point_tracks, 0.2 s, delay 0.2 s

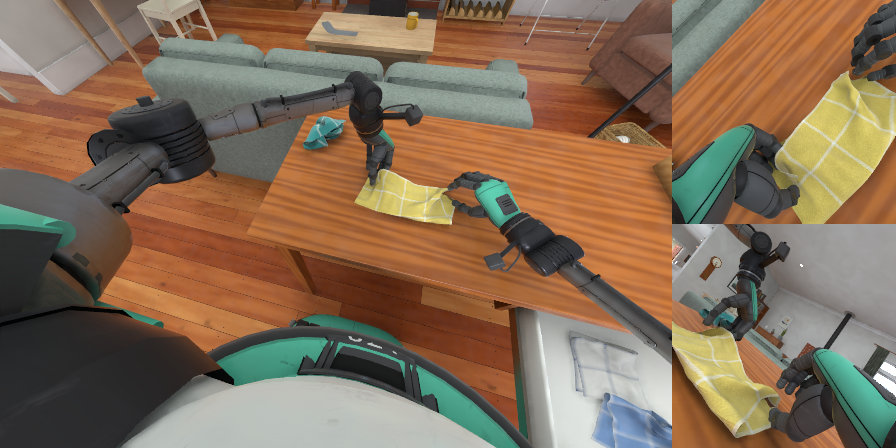R 299 -72 560, -26 -20 94, -28 -92 -27, 26, tips 15 26 124, 21 67 125, 4 67 125, -13 68 121, -28 70 109. L 108 -123 593, -8 83 56, -59 41 -69, 28, tips 15 -25 124, 21 -68 126, 4 -69 125, -12 -68 122, -27 -70 110. Base. Head 15 54. Camera 1277, -3 -49 -87
0: (500.8, 199.0, 0.447)
1: (455.8, 202.9, 0.566)
2: (453.3, 185.4, 0.554)
3: (0.015, 0.026, 0.124)
4: (0.021, 0.067, 0.125)
5: (0.004, 0.067, 0.125)
6: (-0.013, 0.068, 0.121)
7: (-0.028, 0.070, 0.109)
10: (385.0, 128.6, 0.526)
11: (371.6, 179.2, 0.576)
12: (380.1, 174.3, 0.610)
13: (0.015, -0.025, 0.124)
14: (0.021, -0.068, 0.126)
15: (0.004, -0.069, 0.125)
16: (-0.012, -0.068, 0.122)
17: (-0.027, -0.070, 0.110)
base: (0.000, 0.000, 0.000)
head: (0.263, 0.942)

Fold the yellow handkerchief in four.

0: (511.3, 200.8, 0.440)
1: (463.5, 204.4, 0.559)
2: (461.2, 186.7, 0.546)
6: (-0.013, 0.068, 0.122)
10: (380.7, 124.3, 0.524)
11: (367.6, 175.5, 0.574)
12: (376.4, 170.8, 0.608)
13: (0.015, -0.025, 0.125)
14: (0.021, -0.068, 0.125)
17: (-0.028, -0.070, 0.109)
